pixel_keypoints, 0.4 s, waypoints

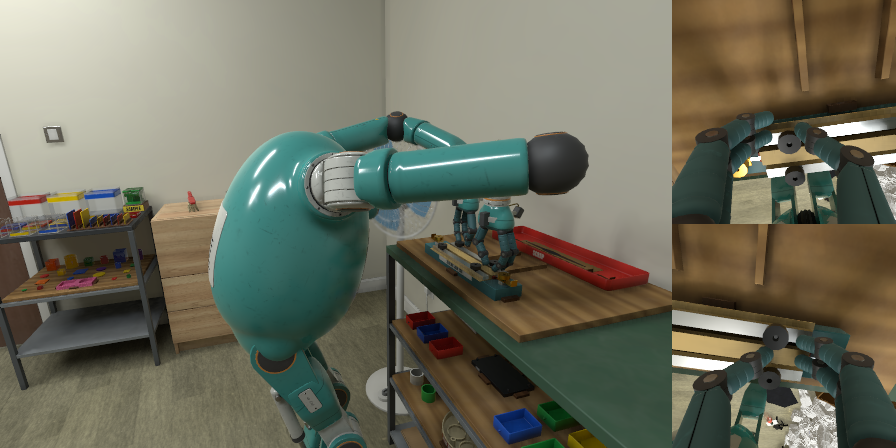R 382 94 924, 5 96 28, 45 23 -86, 22, tips 0 -20 145, 12 21 147, -12 19 146. L 374 44 1094, 4 96 28, 4 28 -96, 22, tips 0 20 146, 12 -19 147, -12 -20 147. Base. Camera 1280, -4 -96 -28

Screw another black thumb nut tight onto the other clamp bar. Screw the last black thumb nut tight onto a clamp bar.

R664479533654544528665551536t500501500i500498499m500501500 L618463485618527489614523482t500499500i500499500m500501500 B500500500
